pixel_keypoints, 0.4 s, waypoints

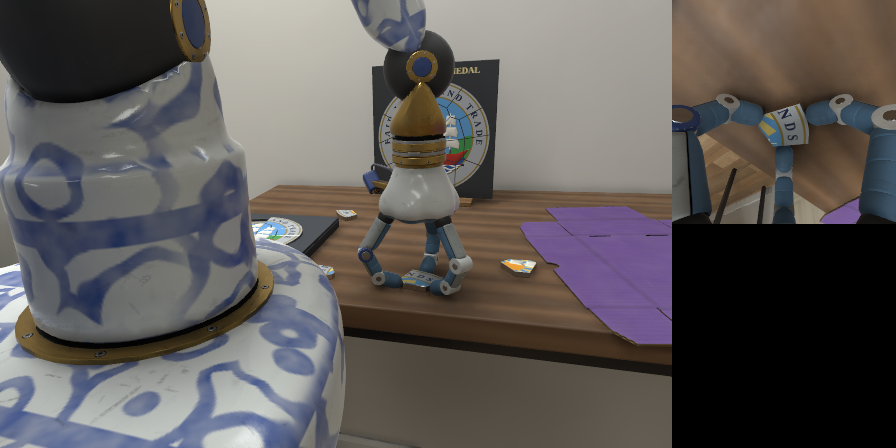R 101 74 571, 5 95 29, 100 -7 3, 43, tips 0 -29 132, 26 15 132, -26 15 132. Base. Camera 246, -5 -95 -30

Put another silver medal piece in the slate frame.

R581449502564594502599591501t500510497i491495496m510494496 B500500500
